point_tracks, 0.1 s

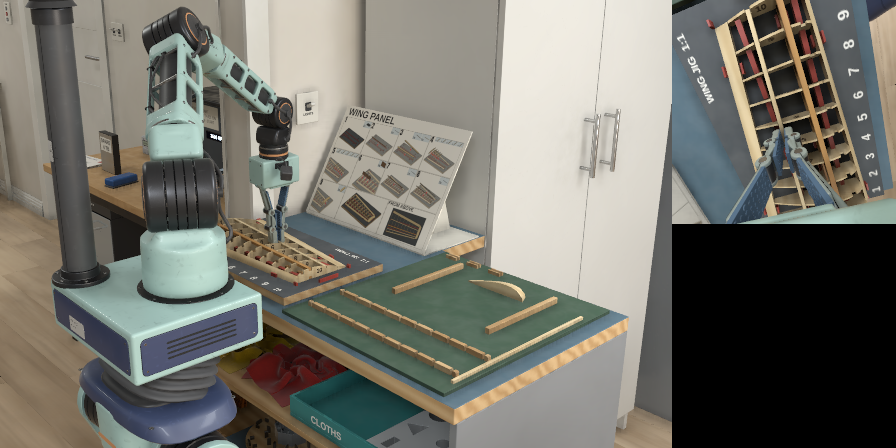R -134 23 1911, 0 94 35, -79 22 -57, 5. Base. Camera 701, -1 -95 -33
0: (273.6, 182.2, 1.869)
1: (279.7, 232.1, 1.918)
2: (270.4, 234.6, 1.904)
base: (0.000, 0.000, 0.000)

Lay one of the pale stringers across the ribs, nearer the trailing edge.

0: (273.6, 182.2, 1.869)
1: (282.3, 231.4, 1.922)
2: (267.8, 235.3, 1.900)
